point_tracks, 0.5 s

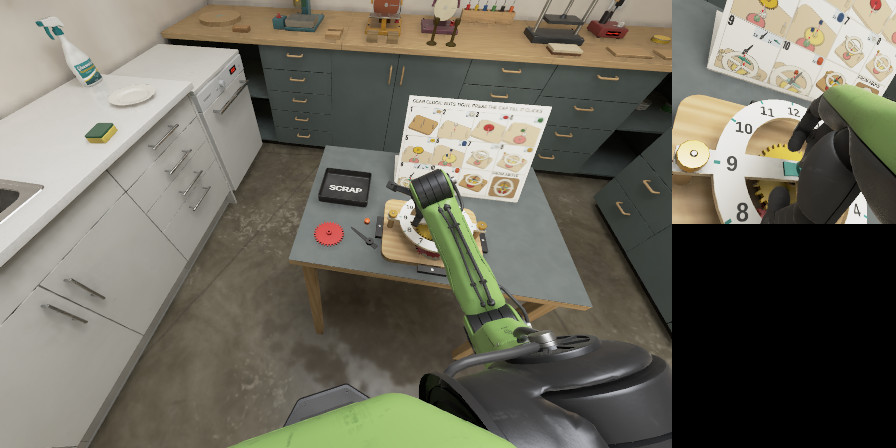R 237 -22 731, 0 61 79, 58 -64 50, 23, tips 16 20 106, 17 74 108, 6 44 74, -10 40 66. Base. Camera 669, 0 -61 -79
0: (432.6, 183.8, 0.637)
1: (416.5, 220.2, 0.721)
2: (423.1, 210.4, 0.742)
3: (0.016, 0.020, 0.106)
4: (0.017, 0.074, 0.108)
5: (0.006, 0.044, 0.074)
6: (-0.010, 0.040, 0.066)
base: (0.000, 0.000, 0.000)

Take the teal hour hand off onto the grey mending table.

0: (451.9, 185.9, 0.651)
1: (432.4, 220.5, 0.737)
2: (441.3, 212.7, 0.755)
3: (0.017, 0.021, 0.106)
base: (0.000, 0.000, -0.001)
